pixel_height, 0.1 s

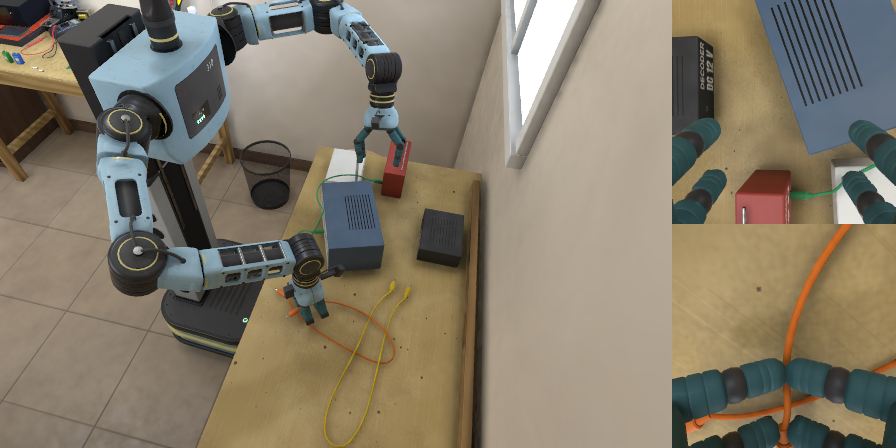R -48 926 510, 0 100 0, 44 0 -90, 0, tips 19 -6 110, 19 8 110, -19 9 109, -19 -10 109. L 127 738 844, 2 94 -35, -96 12 25, 77, tips 18 47 131, 19 -46 132, -19 -46 132, -19 47 131. Base. Camera 946, 2 77 64, 100 -2 0

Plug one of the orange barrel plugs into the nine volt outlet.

R307306021500503500500t500503497i500495496m500497497r500503497 L378156208500500500494t500494495i500503497m500504497r500495496 B500500500
